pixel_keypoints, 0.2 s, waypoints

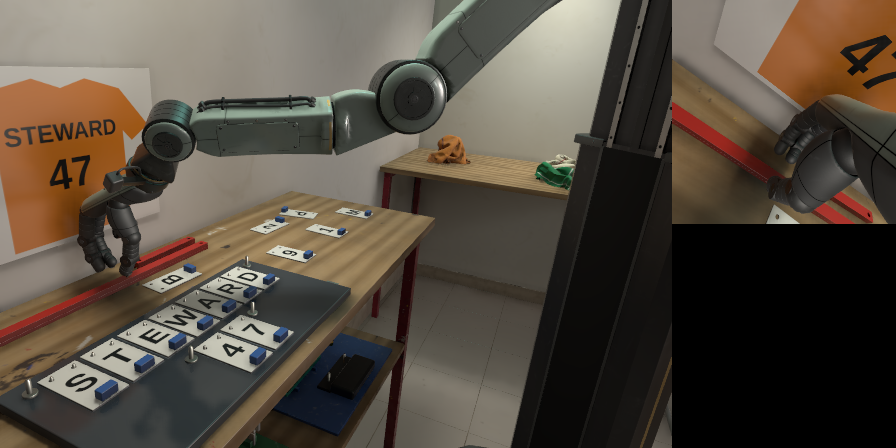R -366 66 767, -5 94 33, -90 -19 39, 29, tips 20 34 147, 30 83 149, 8 81 149, -13 48 78. Base. Camera 381, 6 -94 -33

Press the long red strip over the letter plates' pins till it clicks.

R274457500293565499269555503t499493501i501502501m500503501r500500502 B500500500
